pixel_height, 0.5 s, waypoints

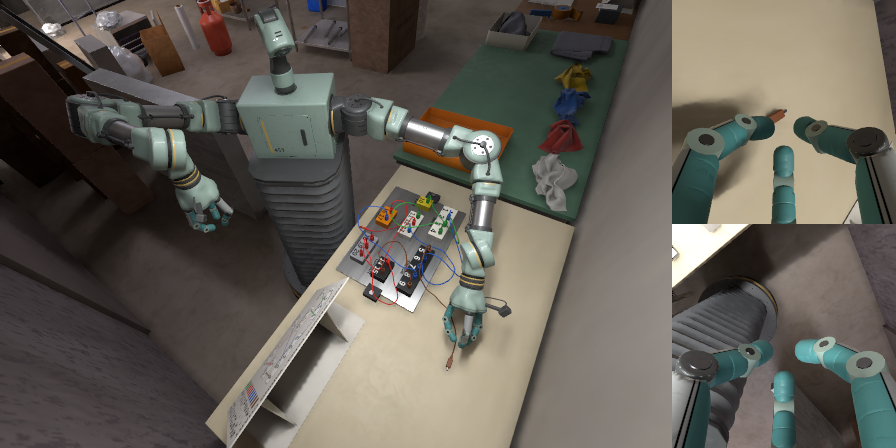R -373 593 471, 0 100 0, -99 0 13, 23, tips 0 -19 146, 17 9 147, -17 10 147. L 250 870 229, -20 65 -73, -17 -76 -63, 19, tips 0 18 147, 15 -9 147, -15 -9 146. Base. Camera 947, -8 80 59, 99 10 0

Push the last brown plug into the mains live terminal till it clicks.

R216220353500500500501t500500500i500500500m500500500 L458343054492526503501t500501500i500500500m500500500 B501500500
